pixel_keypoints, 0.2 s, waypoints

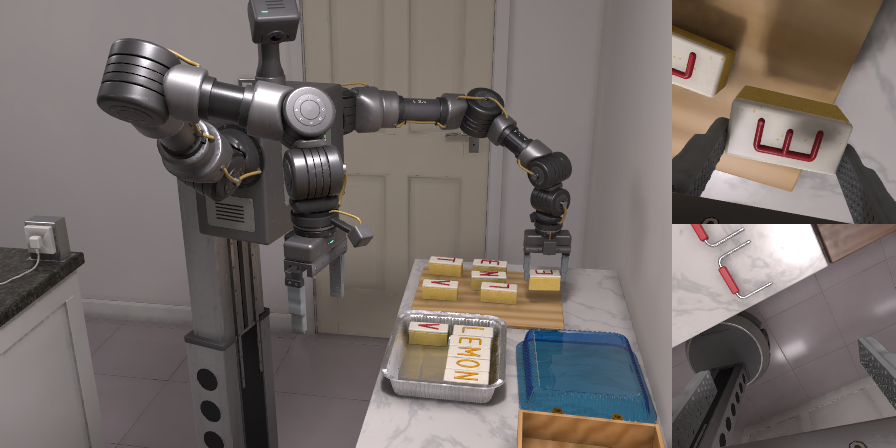R -26 122 1132, 3 93 35, -45 33 -83, 110. L 538 134 1948, 3 93 35, 99 1 -11, 79. Base. Camera 932, -3 -94 -35

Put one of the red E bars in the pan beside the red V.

R479509500 L693508484710577479672570490 B500500500
